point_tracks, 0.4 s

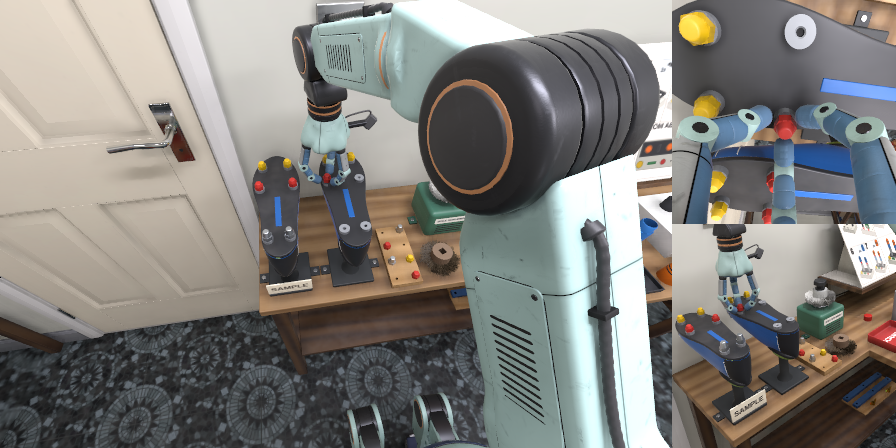R -19 -105 647, 0 61 79, -23 77 -60, 24, tips 0 -20 147, 17 10 146, -18 10 147. Base. Head -9 52. Camera 647, 0 -62 -79
0: (324.4, 126.1, 0.552)
1: (328.6, 167.7, 0.660)
2: (323.6, 181.3, 0.633)
3: (0.000, -0.020, 0.147)
4: (0.017, 0.010, 0.146)
5: (-0.018, 0.010, 0.147)
base: (0.000, 0.000, 0.000)
head: (-0.160, 0.908)

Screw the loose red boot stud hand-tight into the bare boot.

0: (324.3, 126.0, 0.552)
1: (328.0, 169.2, 0.657)
2: (324.2, 179.6, 0.636)
3: (0.000, -0.015, 0.147)
4: (0.013, 0.008, 0.146)
5: (-0.013, 0.007, 0.147)
